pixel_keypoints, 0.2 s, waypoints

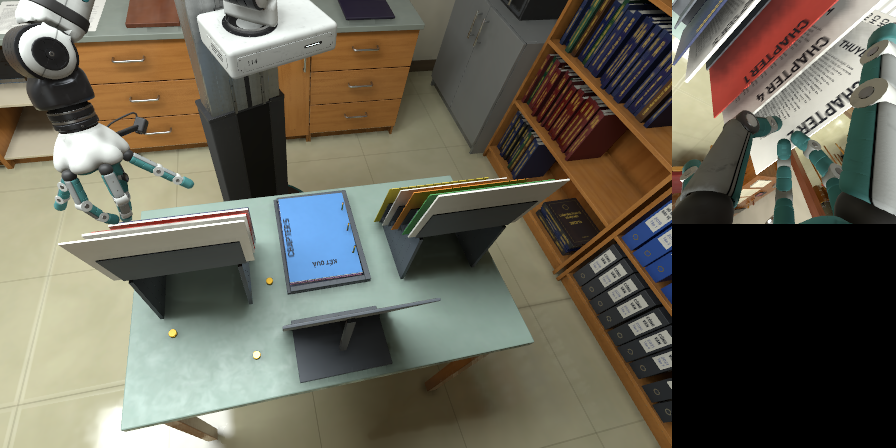R -371 -23 639, 11 83 54, 15 53 -84, 18, tips 0 -17 147, 113 -36 129, 10 14 146, -10 14 147, -112 -36 130. Base. Camera 978, 8 -57 -82

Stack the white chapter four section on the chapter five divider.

R261395547295481538289495546t500500500i499500501m500500500r500500500l499500500 B500500500
